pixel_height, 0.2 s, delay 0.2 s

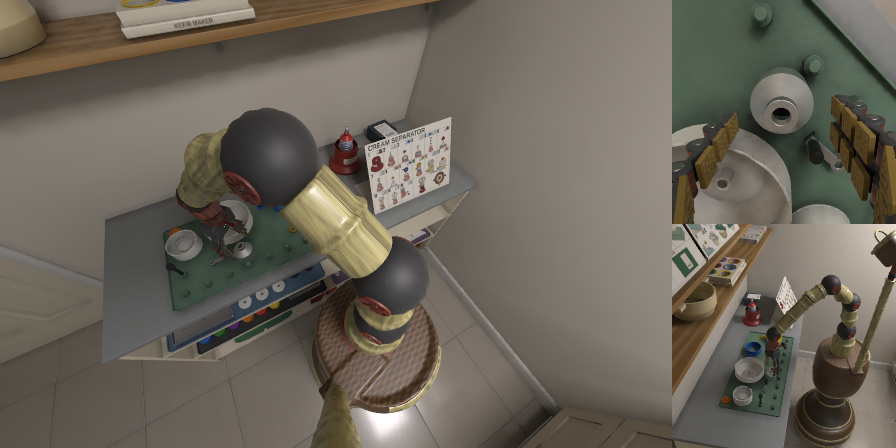R -352 722 364, 1 100 0, -31 1 -95, 86. Base. Camera 820, 0 85 53, 100 0 0

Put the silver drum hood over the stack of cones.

R237244091500500501500 B500500500
